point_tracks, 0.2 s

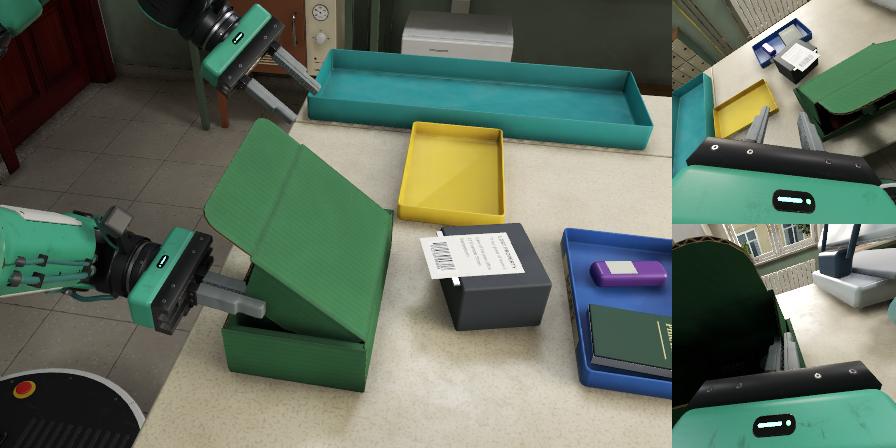R -87 85 665, 96 27 -11, -27 67 -69, 2. L -48 -163 808, 76 63 15, -59 77 -24, 42. Camera 586, 0 -78 -63
0: (152.5, 271.5, 0.678)
1: (258.5, 294.2, 0.672)
2: (251.2, 309.8, 0.657)
10: (226.7, 37.3, 0.790)
11: (284.0, 116.2, 0.801)
12: (312.6, 82.1, 0.815)

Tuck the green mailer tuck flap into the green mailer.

0: (152.9, 271.6, 0.678)
1: (258.5, 295.0, 0.672)
2: (251.9, 309.2, 0.658)
10: (231.8, 24.2, 0.772)
11: (287.0, 107.9, 0.789)
12: (318.5, 72.6, 0.795)
